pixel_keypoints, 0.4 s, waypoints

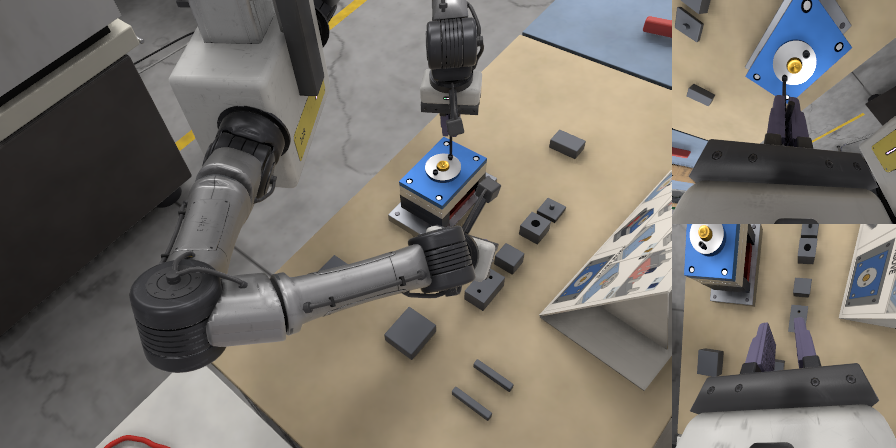R 205 37 923, 41 -5 91, 88 29 -38, 26. L 203 -176 1059, 15 58 80, -96 -10 26, 4. Base. Camera 967, -15 -59 -80

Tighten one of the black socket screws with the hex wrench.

R613545500617528500646541500 L607270482602349484613353483 B500500500
